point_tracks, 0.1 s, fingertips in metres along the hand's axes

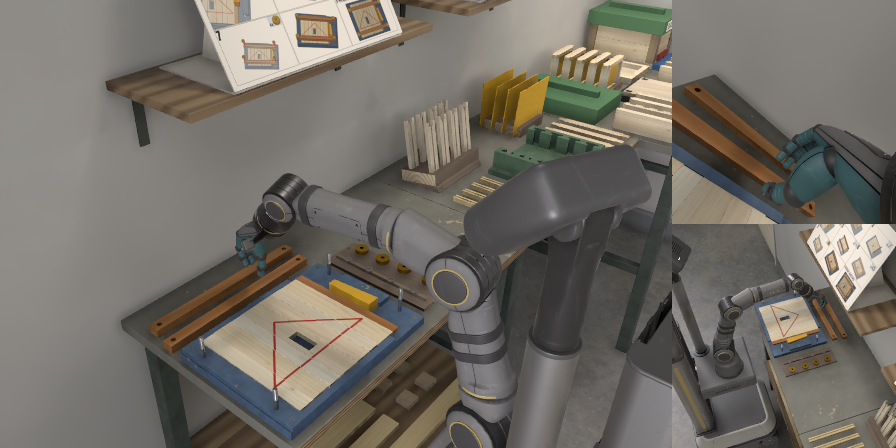R -154 78 1219, 1 85 53, -63 -41 66, 30, tips 13 18 104, 18 60 105, 3 60 105. Base. Camera 807, -1 -85 -53
0: (247.6, 209.9, 1.155)
1: (260.3, 270.8, 1.203)
2: (245.7, 258.9, 1.236)
3 thumb: (0.013, 0.018, 0.104)
4 index: (0.018, 0.060, 0.105)
5 middle: (0.003, 0.060, 0.105)
base: (0.000, 0.000, 0.000)

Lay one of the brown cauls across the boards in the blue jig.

0: (232.2, 221.0, 1.175)
1: (246.9, 279.6, 1.226)
2: (229.6, 269.4, 1.254)
3 thumb: (0.012, 0.018, 0.104)
